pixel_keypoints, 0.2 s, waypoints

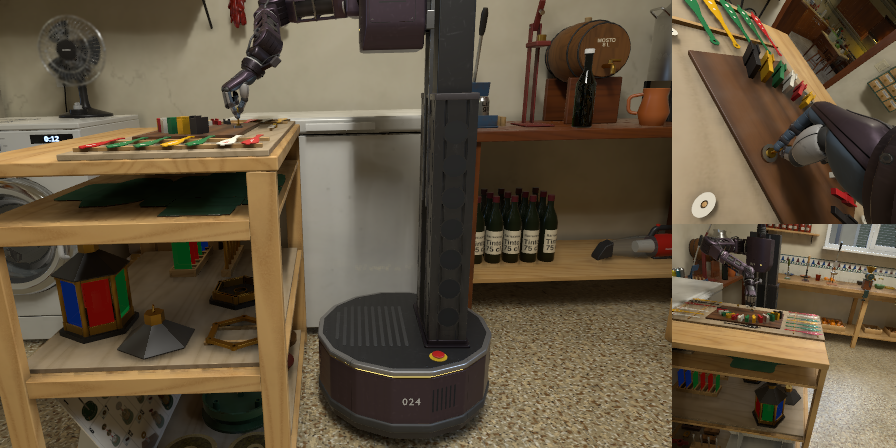R -257 -283 1266, 2 97 26, -90 13 -42, 0, tips 4 38 102, 15 39 103, 5 38 53, -8 34 48, -18 34 43. Base. Camera 944, -2 -96 -27

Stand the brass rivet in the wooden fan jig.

R398268501407340503396340500t513529482i507472479m500500499r499501499l500500500 B500500500
